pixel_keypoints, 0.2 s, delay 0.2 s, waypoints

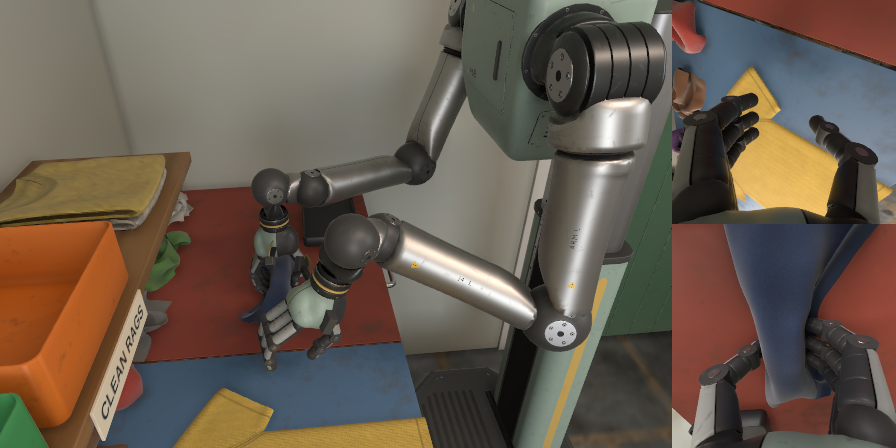R -121 126 1088, 2 84 54, -100 3 -1, 43, tips 0 -28 145, 23 32 147, 0 32 147, -23 32 147. L -71 206 805, -40 78 48, 86 14 48, 59, tips 0 39 145, 23 -37 147, 0 -37 147, -23 -38 147. Base. Camera 1511, -3 -84 -54

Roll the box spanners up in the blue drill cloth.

R442516501454584502431583500t500499499i500498500m500498500r500499500 L483609501478688502432687500t500500500i500501500m500501500r500501500 B500500500
